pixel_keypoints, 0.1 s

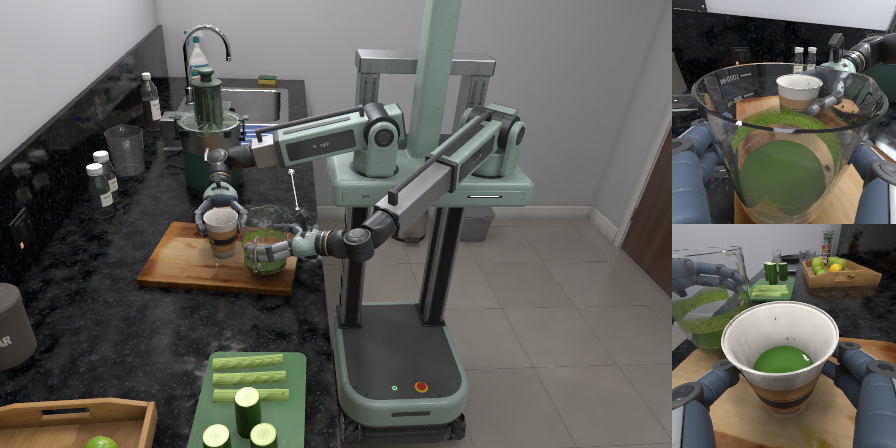R -297 13 1300, 16 78 -60, -98 6 -18, 71, tips 0 -46 146, 12 43 147, -12 41 146. L -171 38 1217, -91 -4 41, 38 -46 80, 107, tips 0 64 146, 12 -60 147, -12 -59 147. Camera 797, 5 -85 -52

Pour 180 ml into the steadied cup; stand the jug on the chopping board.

R384455500402505500369508501t500502500i500498500m500499500 L474540513442519508420553519t500460499i500530500m500530500
